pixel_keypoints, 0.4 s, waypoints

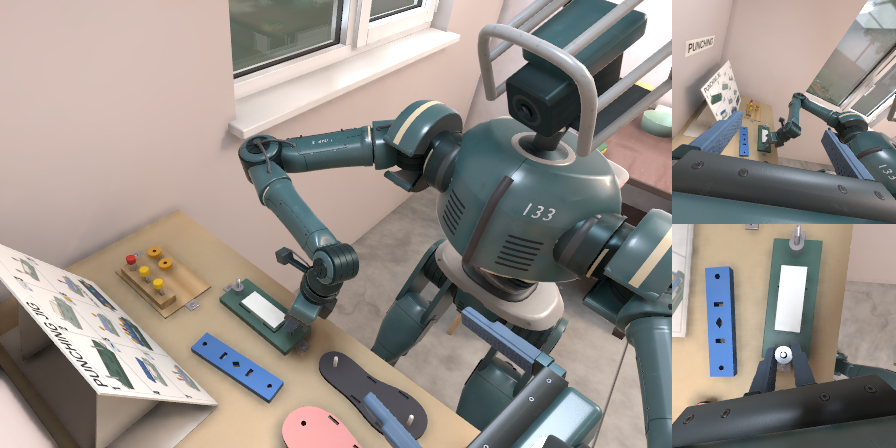R -85 191 864, -41 60 69, 35 -60 72, 21. L 82 124 385, -58 -44 68, 78 -54 32, 110. Base. Camera 782, 9 -75 -66

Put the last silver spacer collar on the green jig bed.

R479600505454649513459638495 L716867500
